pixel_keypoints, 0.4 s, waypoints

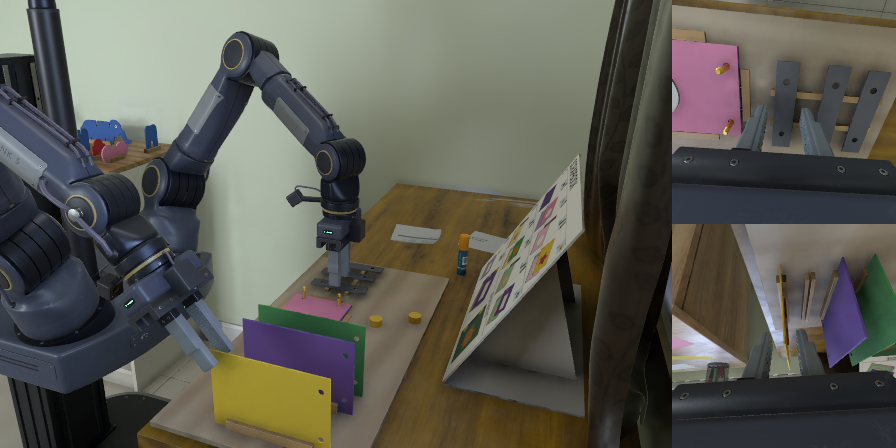R -148 156 695, 59 80 5, 36 -33 87, 26. L 6 96 1075, -1 94 35, 37 -33 87, 36. Base. Camera 510, 1 -94 -35

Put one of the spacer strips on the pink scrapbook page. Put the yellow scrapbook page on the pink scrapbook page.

R325587501375719501394689501 L502497505507576504497594505
